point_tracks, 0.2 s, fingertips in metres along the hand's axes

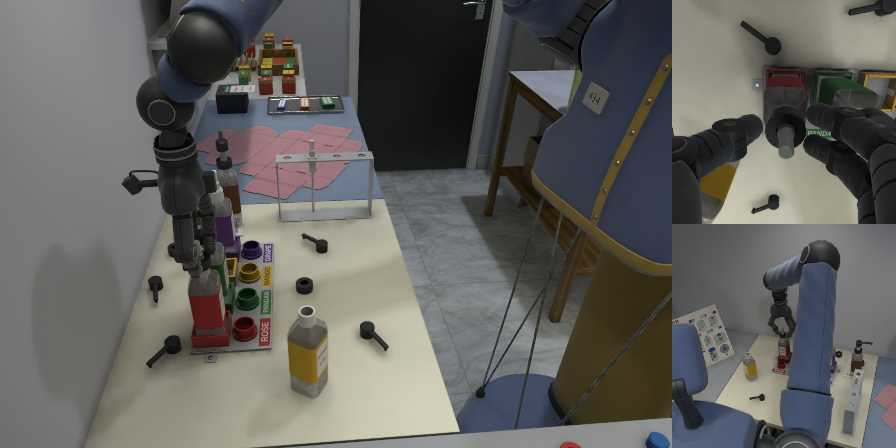R -232 52 850, 1 83 55, -6 -55 83, 37, tips 0 -30 176, 15 29 178, -15 29 178. Base. Camera 710, 0 -83 -55
0: (183.5, 191.9, 0.784)
1: (193.5, 264.5, 0.827)
2: (199.1, 244.0, 0.874)
3 thumb: (0.000, -0.030, 0.176)
4 index: (0.015, 0.029, 0.178)
5 middle: (-0.015, 0.029, 0.178)
base: (0.000, 0.000, 0.000)

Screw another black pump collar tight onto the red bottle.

0: (184.6, 190.9, 0.785)
1: (201.5, 262.5, 0.830)
2: (192.1, 245.0, 0.871)
5 middle: (-0.015, 0.028, 0.178)
